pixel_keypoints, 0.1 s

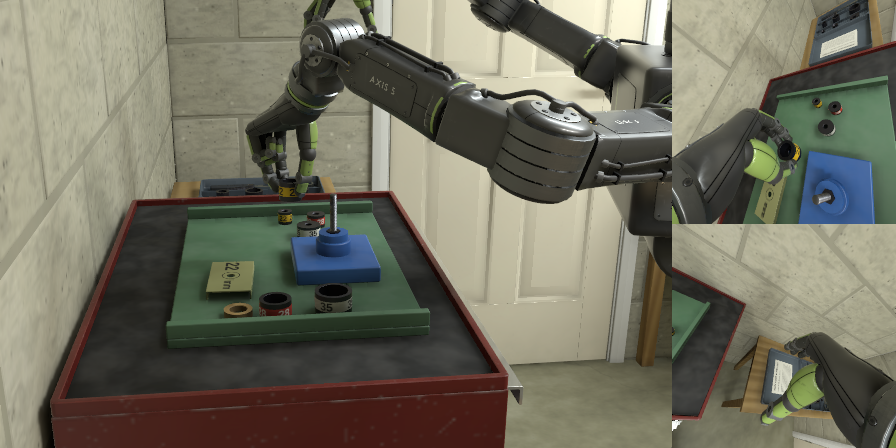R 12 -330 1467, 0 95 32, -99 -5 16, 96, tips 15 -12 123, 21 106 124, 4 106 125, -13 107 122, -28 104 102. L -64 -56 1139, 0 95 33, 69 23 -68, 24, tips 15 -26 124, 24 -65 126, 6 -65 125, -10 -42 56, -21 -41 52. Base. Camera 431, 0 -95 -32

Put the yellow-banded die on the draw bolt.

R506128500538223500474221500 L471280471480417477464411467t503479494i498512496m499510496r500498499l500499499 B500500500
